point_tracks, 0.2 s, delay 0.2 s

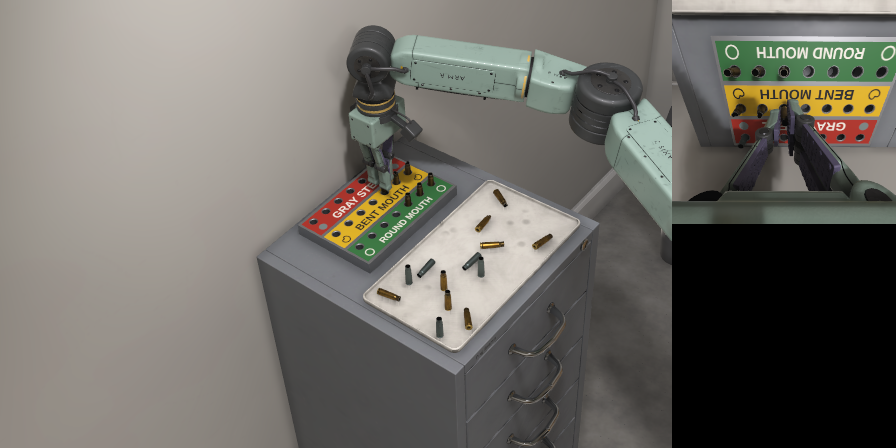R 81 -84 1772, 11 73 68, -66 56 -50, 7. Base. Camera 1998, -10 -73 -68
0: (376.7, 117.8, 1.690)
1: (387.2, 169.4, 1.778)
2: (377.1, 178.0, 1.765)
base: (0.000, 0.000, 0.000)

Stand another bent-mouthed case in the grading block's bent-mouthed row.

0: (377.3, 118.9, 1.692)
1: (387.3, 170.5, 1.780)
2: (377.9, 178.4, 1.767)
